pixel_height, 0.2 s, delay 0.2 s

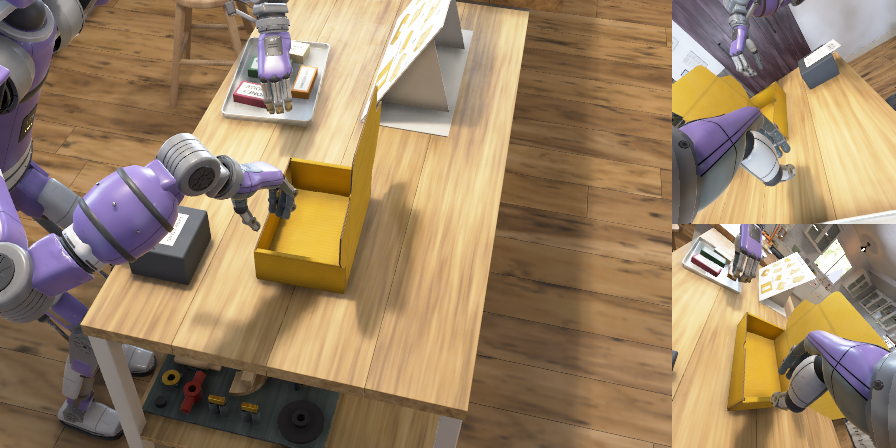R -108 927 900, 16 99 -3, 67 -9 74, 29, tips 15 25 124, 21 69 125, 4 69 125, -12 69 122. L -115 973 1261, 7 100 -3, -7 4 100, 19, tips 15 -31 124, 21 -65 125, 4 -65 125, -12 -65 122. Base. Camera 1088, 1 72 69, 100 -1 0

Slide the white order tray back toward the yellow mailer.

R264215161500500500499t500500499i500500500m500500500r500499500 L260090088504523508501t500501500i500501500m500500500r500500500 B500500500
